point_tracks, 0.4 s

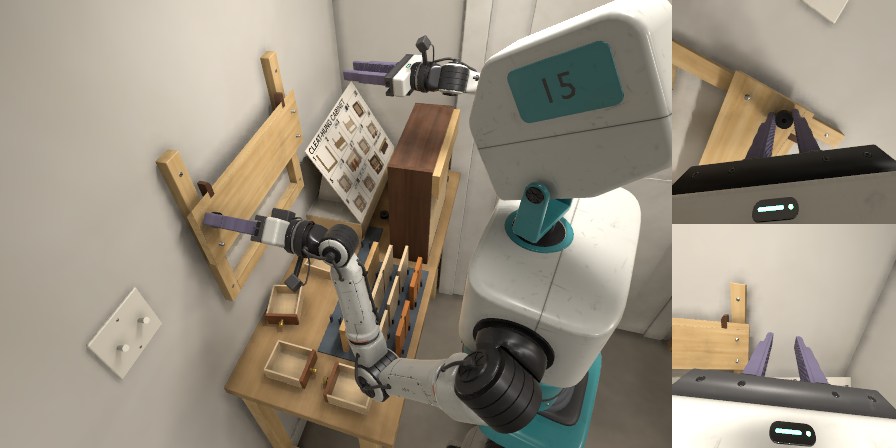R 44 -390 1089, -86 -24 46, 49 -65 58, 40. L -236 -6 847, -93 -17 32, -30 -13 -95, 31. Base. Camera 1040, -11 -70 -70
0: (395.9, 73.5, 1.034)
1: (346.8, 75.0, 1.071)
2: (357.9, 64.5, 1.106)
10: (269.1, 230.8, 0.809)
11: (208.0, 218.3, 0.823)
12: (222.5, 221.7, 0.871)
base: (0.000, 0.000, 0.000)

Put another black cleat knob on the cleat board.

0: (395.9, 73.5, 1.034)
1: (346.7, 75.1, 1.071)
2: (357.9, 64.4, 1.106)
10: (269.1, 230.6, 0.809)
11: (209.2, 217.0, 0.826)
12: (221.1, 222.3, 0.867)
